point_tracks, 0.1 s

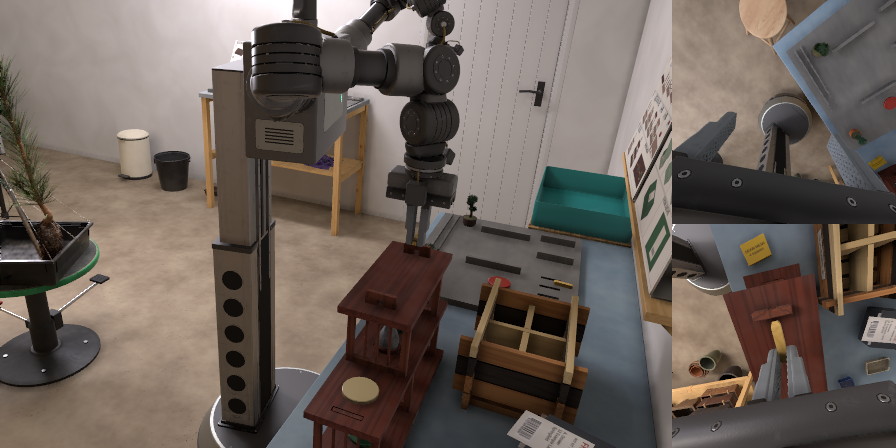R 142 24 980, -5 91 40, 92 20 -34, 9. L 295 -395 1697, -4 92 40, 29 39 -87, 110. Base. Camera 732, 4 -91 -40
0: (422.3, 172.2, 0.932)
1: (407.0, 234.9, 0.985)
2: (422.9, 238.3, 0.975)
10: (435.7, 53.6, 1.649)
11: (441.0, 98.4, 1.640)
12: (422.1, 90.3, 1.754)
base: (0.000, 0.000, 0.000)

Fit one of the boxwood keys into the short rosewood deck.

0: (420.5, 177.9, 0.935)
1: (407.8, 240.6, 0.987)
2: (418.7, 243.0, 0.980)
10: (435.7, 53.6, 1.649)
11: (441.0, 98.4, 1.640)
12: (422.1, 90.3, 1.753)
base: (0.000, 0.000, -0.001)
